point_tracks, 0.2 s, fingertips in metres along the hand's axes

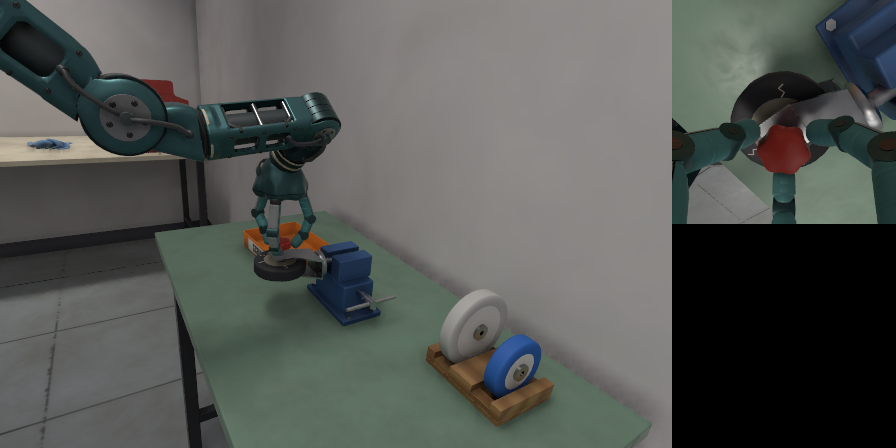R -104 34 727, -6 93 36, 81 26 -53, 40, tips 0 -29 152, 24 14 152, -24 14 152. Base. Camera 446, 6 -93 -36
0: (280.3, 179.1, 0.684)
1: (268.0, 236.9, 0.743)
2: (291.4, 246.0, 0.711)
3 thumb: (0.000, -0.029, 0.152)
4 index: (0.024, 0.014, 0.152)
5 middle: (-0.024, 0.014, 0.152)
base: (0.000, 0.000, 0.000)

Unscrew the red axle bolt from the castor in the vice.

0: (280.5, 179.0, 0.684)
1: (267.7, 236.7, 0.743)
2: (292.0, 246.1, 0.710)
4 index: (0.025, 0.014, 0.152)
5 middle: (-0.025, 0.014, 0.152)
